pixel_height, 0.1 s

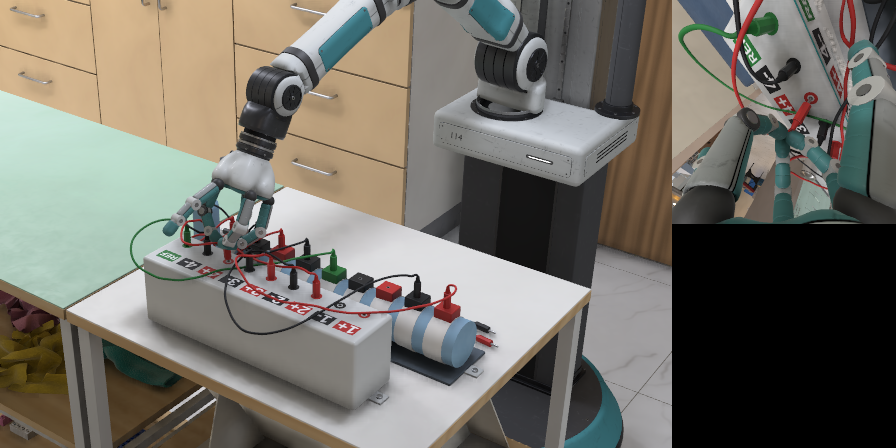R -168 841 1526, -32 86 -39, 83 6 -55, 0, tips 0 -7 135, 99 -32 139, 5 6 136, -6 5 136, -99 -32 139. Base. Camera 1006, 1 46 89, 100 -1 0

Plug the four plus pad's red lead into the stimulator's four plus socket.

R222239168506500495500t500506495i500500500m495495495r505496497l500500500 B500500500
